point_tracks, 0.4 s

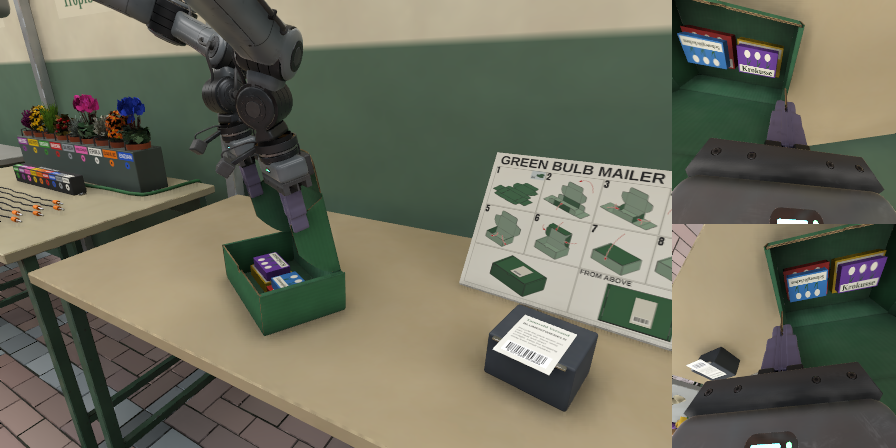R -65 -3 712, 21 87 45, -49 -31 82, 2. L -179 -75 904, 20 87 45, -49 -31 82, 2. Base. Camera 458, -3 -93 -37
0: (279.1, 156.8, 0.658)
1: (300.2, 223.4, 0.703)
2: (295.1, 219.7, 0.721)
10: (237.3, 136.9, 0.850)
11: (252.5, 188.0, 0.913)
12: (255.6, 190.4, 0.895)
base: (0.000, 0.000, 0.000)

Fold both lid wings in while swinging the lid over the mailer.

0: (243.5, 187.3, 0.649)
1: (283.8, 242.3, 0.705)
2: (280.0, 237.8, 0.722)
10: (210.1, 160.7, 0.833)
11: (241.4, 203.5, 0.906)
12: (244.7, 205.6, 0.890)
